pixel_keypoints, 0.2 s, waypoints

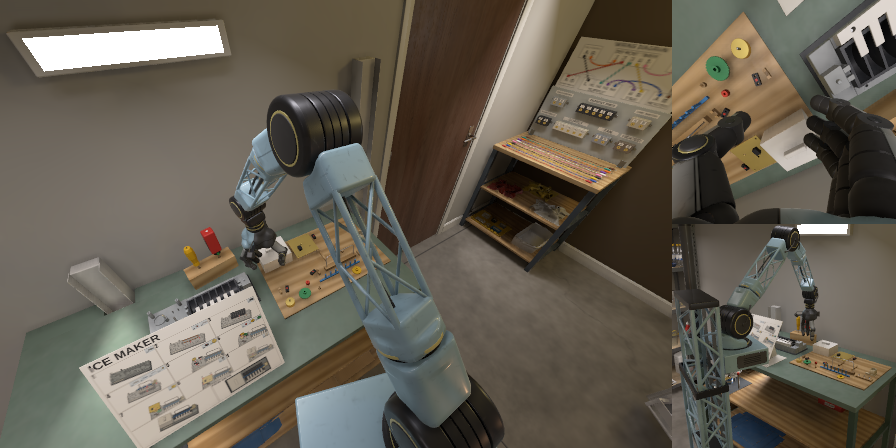R -263 137 979, 3 72 69, -99 -6 10, 76, tips 0 -58 176, 30 43 178, 0 42 178, -30 42 178. Base. Camera 928, 0 -73 -69

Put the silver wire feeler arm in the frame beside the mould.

R442509527457545517439538530t500510500i500488500m500488500r500488500 B500500500
